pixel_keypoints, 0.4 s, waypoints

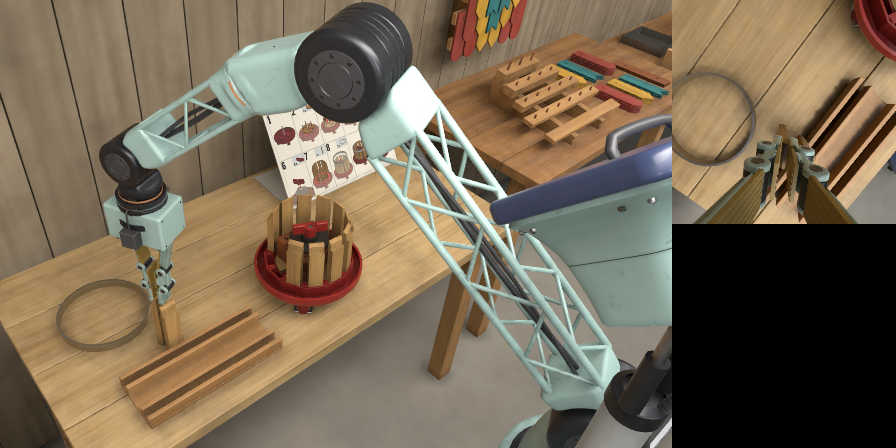R -366 138 1264, -6 76 64, 94 26 -22, 7. Base. Camera 1096, 6 -76 -64

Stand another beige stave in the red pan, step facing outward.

R322485471325552472334556474
